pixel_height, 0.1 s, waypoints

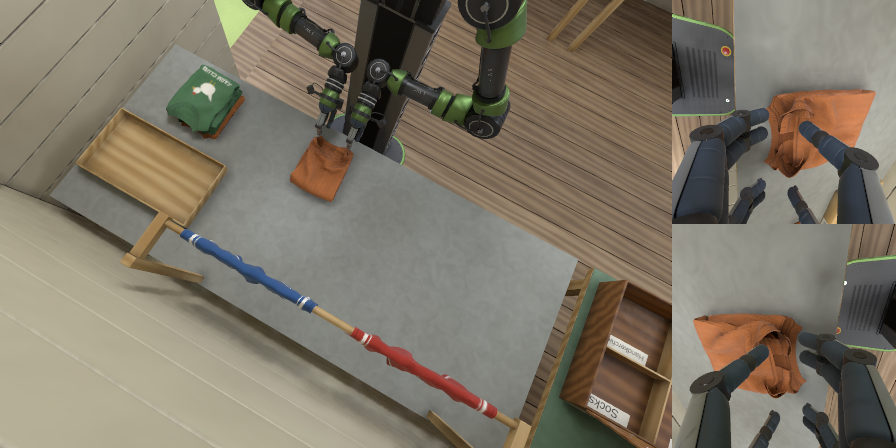R 8 1084 619, -17 93 -33, 42 37 83, 33, tips 0 -25 145, 12 24 147, -12 24 147. L 110 1084 568, -17 93 -33, -41 -37 -83, 33, tips 0 25 145, 12 -24 146, -12 -25 146. Base. Camera 1157, 5 97 24, 100 -5 0

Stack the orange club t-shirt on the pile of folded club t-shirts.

R314136096509503495501t500500500i500500500m500500500 L344152097510502494500t500500500i500500500m500501500 B500500500
